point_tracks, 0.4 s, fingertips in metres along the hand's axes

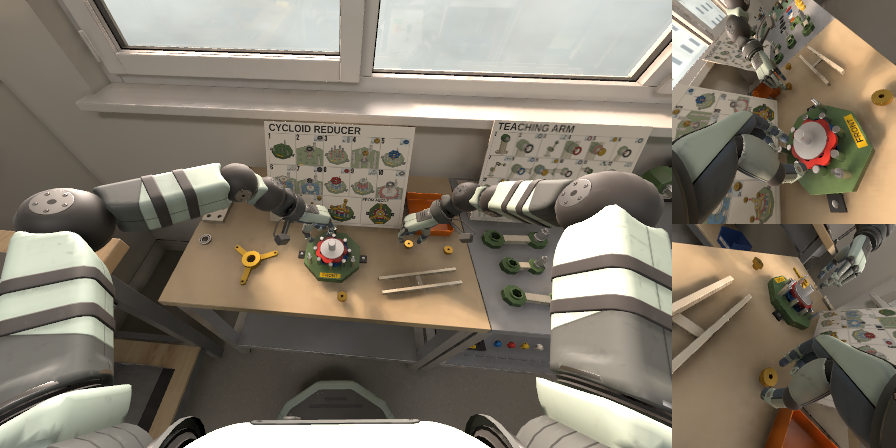R 217 48 735, 0 61 79, -100 -6 5, 24, tips 12 14 105, 12 64 105, 6 37 63, -8 33 55. L -42 32 663, 2 63 77, -94 28 -21, 23, tips 13 -15 104, 13 -64 106, 6 -37 62, -8 -34 55. Base. Head 0 52. Camera 643, 0 -62 -79
0: (420.4, 212.9, 0.641)
1: (417.0, 239.9, 0.734)
2: (401.9, 239.0, 0.736)
3 thumb: (0.012, 0.014, 0.105)
4 index: (0.012, 0.064, 0.105)
5 middle: (0.006, 0.037, 0.063)
6 ring: (-0.008, 0.033, 0.055)
10: (315.3, 203.6, 0.571)
11: (311.2, 237.6, 0.659)
12: (326.5, 232.8, 0.668)
13 thumb: (0.013, -0.015, 0.104)
14 index: (0.013, -0.064, 0.106)
15 middle: (0.006, -0.037, 0.062)
16 ring: (-0.008, -0.034, 0.055)
base: (0.000, 0.000, 0.000)
head: (-0.007, 0.901)

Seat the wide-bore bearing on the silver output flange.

0: (420.1, 212.8, 0.640)
1: (416.8, 239.9, 0.734)
2: (401.6, 238.9, 0.736)
3 thumb: (0.012, 0.015, 0.105)
4 index: (0.012, 0.065, 0.105)
5 middle: (0.006, 0.037, 0.062)
10: (280.3, 202.7, 0.585)
11: (280.7, 237.7, 0.670)
12: (296.2, 228.9, 0.688)
13 thumb: (0.013, -0.011, 0.104)
14 index: (0.013, -0.067, 0.106)
15 middle: (0.006, -0.036, 0.062)
